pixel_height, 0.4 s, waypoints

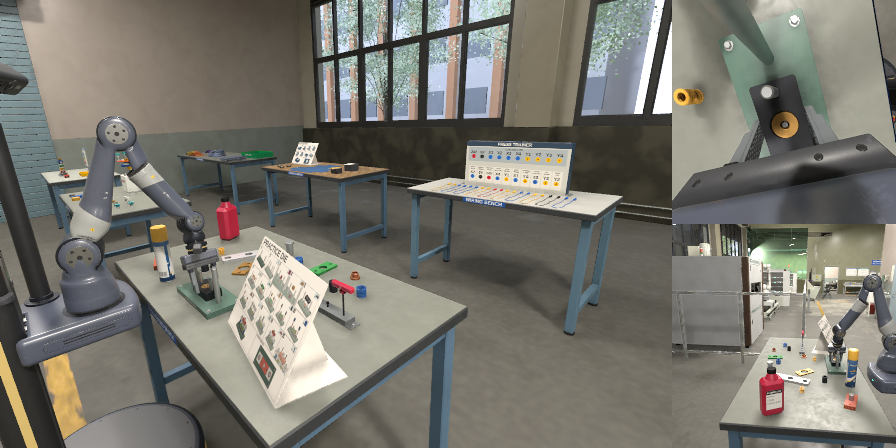R -459 535 1106, 18 96 -21, -75 0 -66, 58. Base. Camera 580, -1 29 96, 100 4 0

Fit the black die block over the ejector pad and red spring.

R206286045500500500515 B500500500
